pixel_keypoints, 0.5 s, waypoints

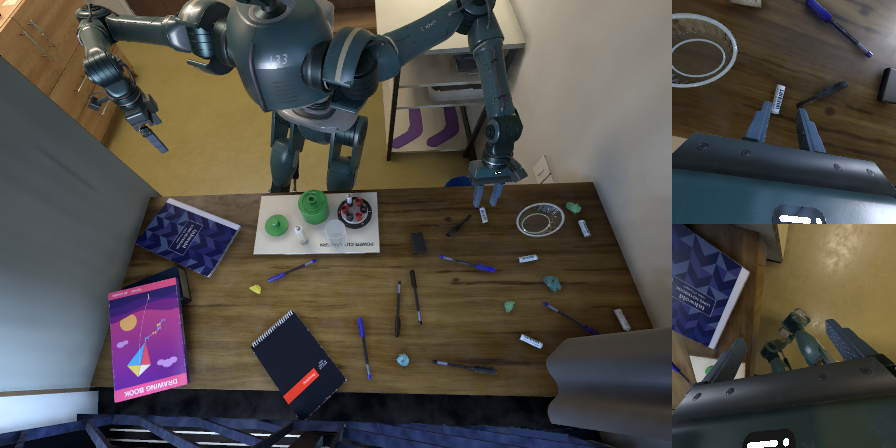R -508 -258 887, 9 44 89, -40 -80 44, 110. L 415 -63 859, 10 76 64, -99 8 5, 35. Base. Camera 839, -9 -43 -90

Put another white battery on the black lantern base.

R296315499327388499321343499 L656415542637473529657471527 B500500500
